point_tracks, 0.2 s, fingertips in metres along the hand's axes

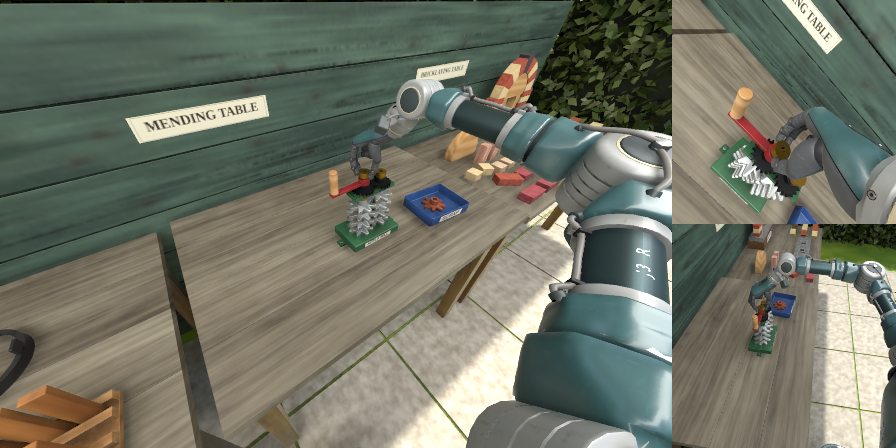R 76 -140 649, 0 73 68, -76 -45 48, 24, tips 15 26 125, 24 65 126, 7 66 126, -10 40 66, -21 39 59. Base. Head -23 42. Camera 577, 0 -74 -68
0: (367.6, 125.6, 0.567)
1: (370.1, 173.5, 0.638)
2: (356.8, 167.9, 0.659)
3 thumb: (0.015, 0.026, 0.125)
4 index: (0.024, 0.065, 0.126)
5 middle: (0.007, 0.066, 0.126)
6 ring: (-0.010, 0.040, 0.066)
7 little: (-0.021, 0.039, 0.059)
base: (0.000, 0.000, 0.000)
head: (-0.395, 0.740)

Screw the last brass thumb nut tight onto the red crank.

0: (367.4, 125.7, 0.568)
1: (367.4, 172.5, 0.643)
2: (359.2, 169.0, 0.656)
3 thumb: (0.018, 0.051, 0.115)
4 index: (0.023, 0.056, 0.122)
5 middle: (0.006, 0.056, 0.120)
6 ring: (-0.010, 0.040, 0.063)
7 little: (-0.021, 0.039, 0.058)
